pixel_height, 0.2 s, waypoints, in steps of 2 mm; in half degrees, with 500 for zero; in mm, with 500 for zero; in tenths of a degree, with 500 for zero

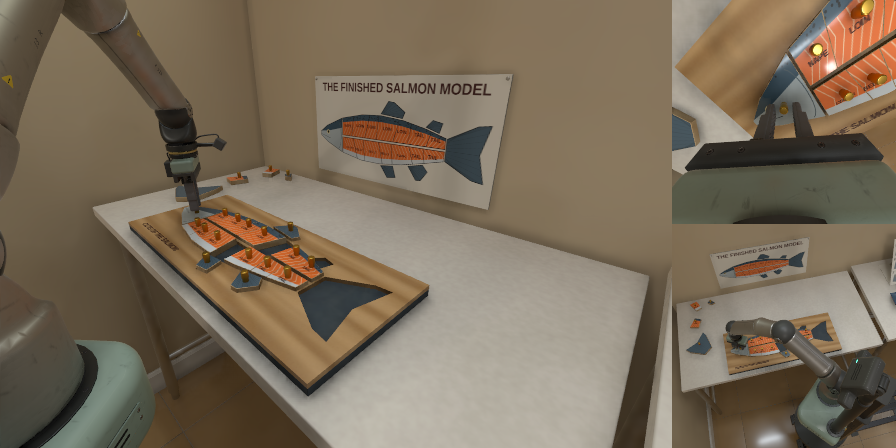R -362 295 785, 1 100 0, 25 0 -97, 24. Base. Camera 1172, -1 42 91, 100 2 0

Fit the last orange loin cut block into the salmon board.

R191189457 B500500500
